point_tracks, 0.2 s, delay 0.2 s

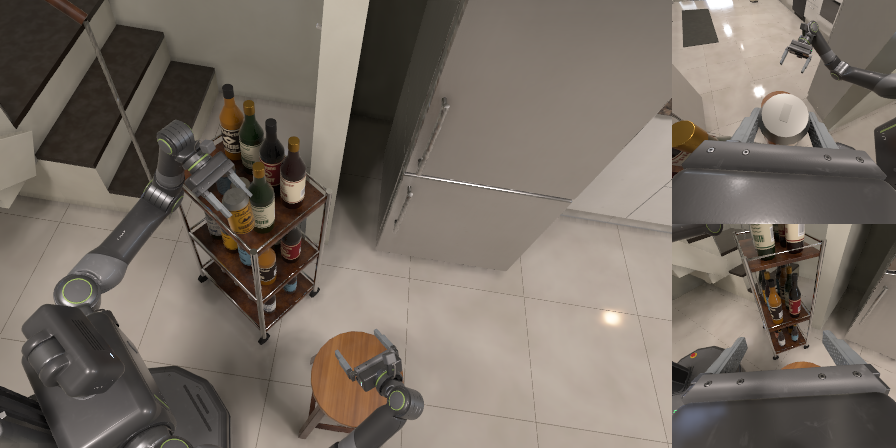R 59 318 1205, -48 -44 76, 87 -37 33, 110. L -245 -51 1131, 64 73 26, -57 67 -47, 64. Camera 2060, 10 -52 -85
0: (382.9, 375.3, 1.114)
1: (336.2, 355.4, 1.184)
2: (378.2, 332.6, 1.226)
10: (201.4, 165.5, 1.100)
11: (224.3, 213.6, 1.111)
12: (247.3, 191.5, 1.151)

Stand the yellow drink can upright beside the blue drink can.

0: (382.8, 375.2, 1.114)
1: (336.1, 355.2, 1.184)
2: (378.1, 332.5, 1.226)
10: (177.6, 150.2, 1.146)
11: (203.9, 194.1, 1.169)
12: (221.7, 174.8, 1.206)
